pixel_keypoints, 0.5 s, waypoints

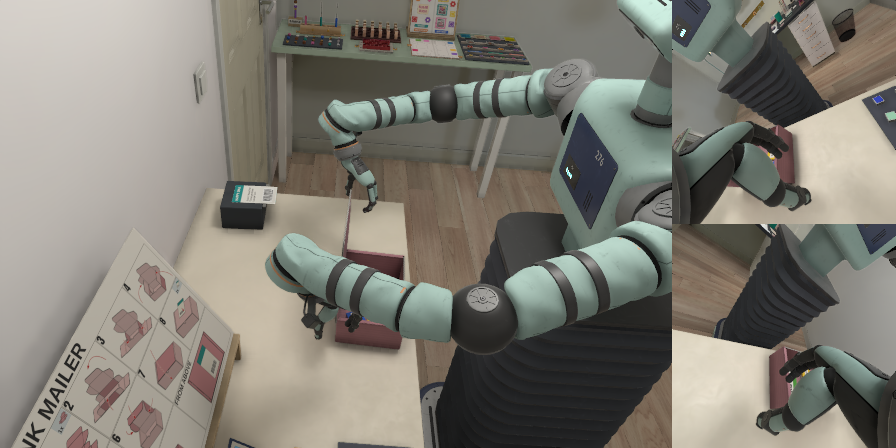R 55 -60 1239, -15 72 68, 70 56 -44, 52, tips 13 7 105, 18 72 105, 3 72 106. L -1 192 924, -17 79 59, -88 15 -45, 52, tips 12 -7 105, 18 -71 106, 3 -72 106. Base. Camera 907, 6 -76 -64

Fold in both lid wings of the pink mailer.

R525396499504443497527466502t500499500i500499500m500500500 L511584500480663499517648502t500500500i500500500m500500500 B499500500
